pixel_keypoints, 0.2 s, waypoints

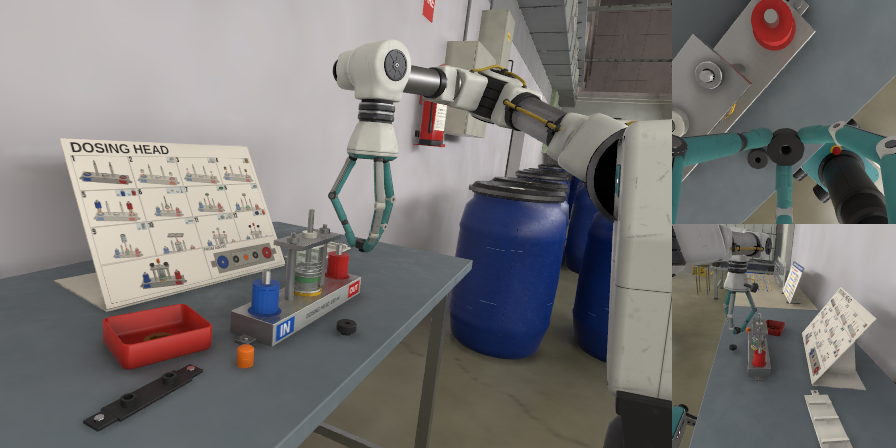R 48 31 778, -8 98 19, 96 13 -25, 26, tips 0 -18 199, 17 10 199, -17 10 199. Base. Camera 308, 9 -98 -19

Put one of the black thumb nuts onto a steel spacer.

R526406508511510494527509522t500512497i484490494m517490493 B500500500
